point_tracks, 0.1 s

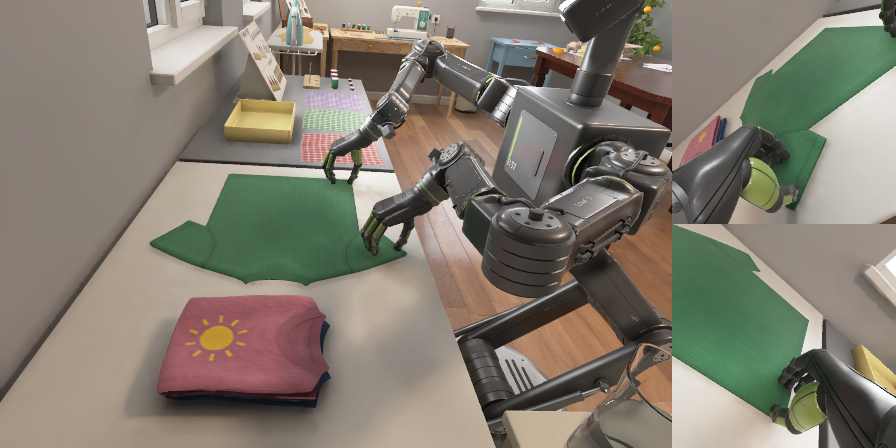R 16 -120 1120, -10 85 52, -99 -7 -9, 30, tips 15 25 125, 21 69 125, 4 69 125, -12 70 122, -27 72 109. L 103 42 868, -10 85 52, 99 7 8, 34, tips 15 -22 124, 21 -72 125, 4 -72 125, -12 -72 122, -27 -74 110. Base. Camera 495, 7 -85 -52
0: (346.1, 135.2, 1.057)
1: (350.1, 178.9, 1.122)
2: (331.6, 177.5, 1.118)
3: (0.015, 0.025, 0.125)
4: (0.021, 0.069, 0.125)
5: (0.004, 0.069, 0.125)
6: (-0.012, 0.070, 0.122)
7: (-0.027, 0.072, 0.109)
10: (395.0, 191.6, 0.806)
11: (397.8, 244.0, 0.870)
12: (371.9, 242.2, 0.866)
13: (0.015, -0.022, 0.124)
14: (0.021, -0.072, 0.125)
15: (0.004, -0.072, 0.125)
16: (-0.012, -0.072, 0.122)
17: (-0.027, -0.074, 0.110)
base: (0.000, 0.000, 0.000)

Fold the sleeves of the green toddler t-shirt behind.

0: (345.7, 136.7, 1.059)
1: (348.1, 180.1, 1.123)
2: (332.9, 178.9, 1.120)
3: (0.016, 0.030, 0.125)
4: (0.021, 0.065, 0.125)
5: (0.004, 0.064, 0.125)
6: (-0.012, 0.064, 0.122)
7: (-0.027, 0.067, 0.109)
10: (394.9, 192.8, 0.807)
11: (395.5, 245.1, 0.871)
12: (373.4, 243.5, 0.867)
13: (0.015, -0.026, 0.124)
14: (0.021, -0.068, 0.125)
15: (0.004, -0.067, 0.125)
16: (-0.012, -0.067, 0.122)
17: (-0.027, -0.070, 0.110)
